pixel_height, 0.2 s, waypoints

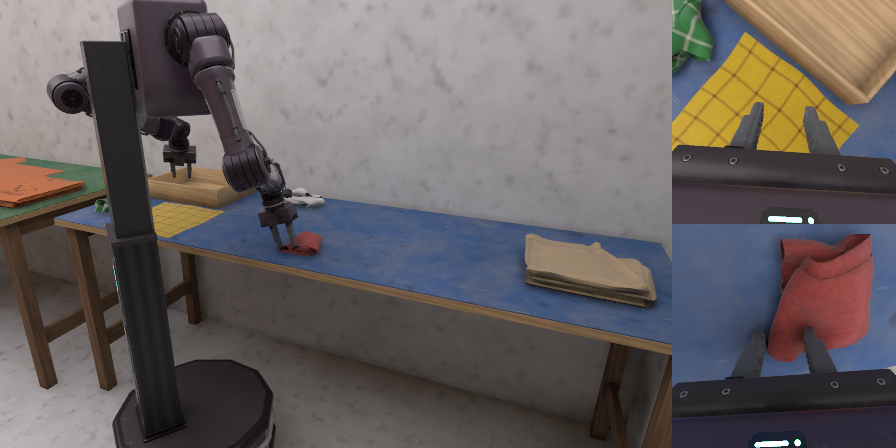R -151 556 1321, 27 96 -10, 90 -29 -32, 40. L -577 420 1672, -17 88 44, 97 8 21, 43. Base. Camera 576, 0 35 94, 100 0 0

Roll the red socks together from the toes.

R287244019496500488496 L181173156500500500500 B500500500
